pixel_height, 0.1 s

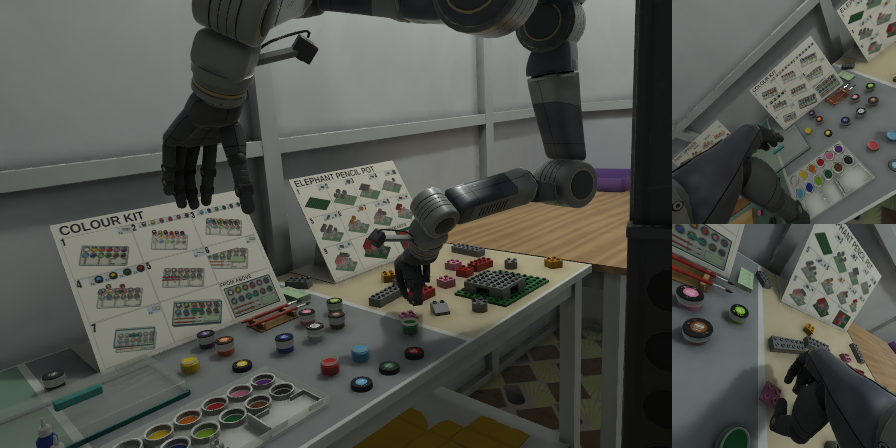R 119 389 995, 0 100 0, -23 0 97, 12, tips 17 28 106, 17 66 108, 6 43 74, -10 40 66, -21 39 60. L -150 91 629, 0 100 0, 66 0 -75, 96, tips 15 12 123, 21 -106 124, 4 -106 125, -13 -107 122, -28 -104 102. Base. Camera 422, -2 21 98, 100 9 0

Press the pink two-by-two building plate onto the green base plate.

R409302033500500501501t500500501i501500500m500500500l501500500 L222200331500500500500t500500500 B500500500
